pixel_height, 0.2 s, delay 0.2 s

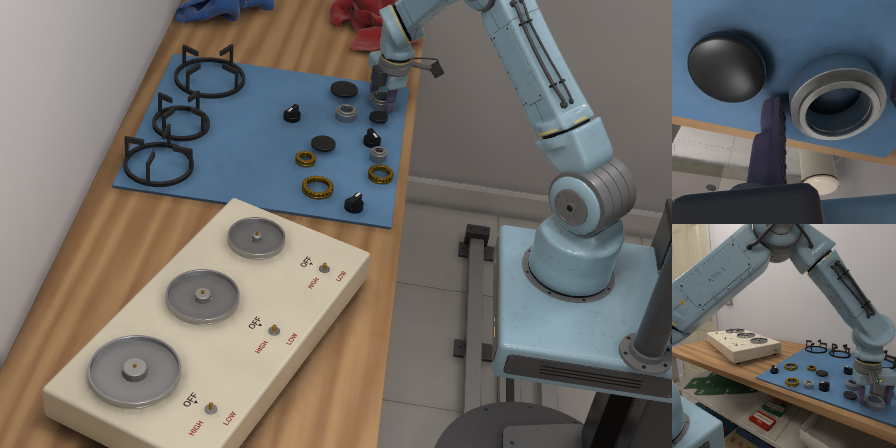R 225 1225 1873, -1 100 1, -40 -1 92, 63. Base. Camera 1252, 6 64 77, 100 -9 0

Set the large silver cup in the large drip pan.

R387104025500500500495 B500500500
